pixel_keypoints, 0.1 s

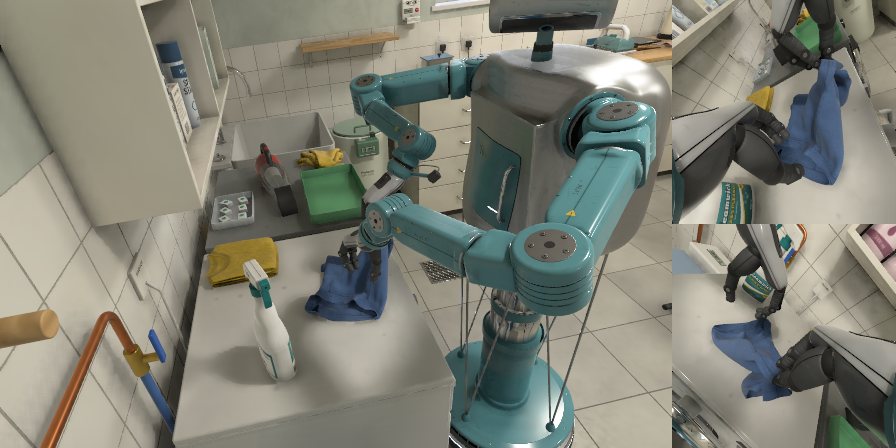R 110 7 1010, 8 84 53, -95 23 -22, 0, tips 13 41 125, 22 50 126, 6 53 125. L 61 105 905, 11 84 53, 65 35 -68, 45, tips 16 -17 124, 21 -77 125, 4 -77 125. Base. Camera 1555, -10 -84 -53

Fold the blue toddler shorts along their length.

R536427476542492478535496477t506535483i496476487m499489494 L522506497536581501517565495t500500500i500499500
